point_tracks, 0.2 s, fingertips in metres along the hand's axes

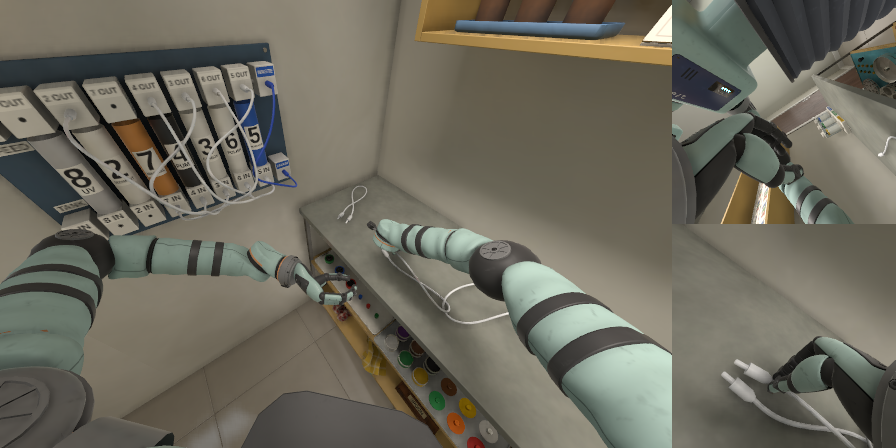R 212 96 781, -8 59 80, 90 -31 31, 0, tips 14 31 107, 15 45 106, 5 38 52. L 27 130 482, 95 -7 29, -29 -49 82, 25, tips 13 -21 104, 18 -59 105, 3 -58 105. Base. Head 10 42. Camera 1498, 0 -72 -69
0: (407.5, 230.9, 0.685)
1: (393.6, 251.4, 0.778)
2: (398.3, 249.4, 0.784)
3 thumb: (0.014, 0.031, 0.107)
4 index: (0.015, 0.045, 0.106)
5 middle: (0.005, 0.038, 0.052)
10: (291.2, 292.4, 0.447)
11: (344.1, 276.3, 0.501)
12: (351.1, 291.4, 0.464)
13 thumb: (0.013, -0.021, 0.104)
14 index: (0.018, -0.059, 0.105)
15 middle: (0.003, -0.058, 0.105)
base: (0.000, 0.000, 0.000)
head: (0.173, 0.732)

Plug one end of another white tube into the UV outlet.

0: (407.7, 230.7, 0.684)
1: (393.7, 251.2, 0.777)
2: (398.4, 249.3, 0.783)
3 thumb: (0.014, 0.053, 0.099)
4 index: (0.017, 0.028, 0.099)
10: (291.2, 292.4, 0.447)
11: (344.2, 276.3, 0.501)
12: (351.2, 291.4, 0.464)
14 index: (0.018, -0.058, 0.105)
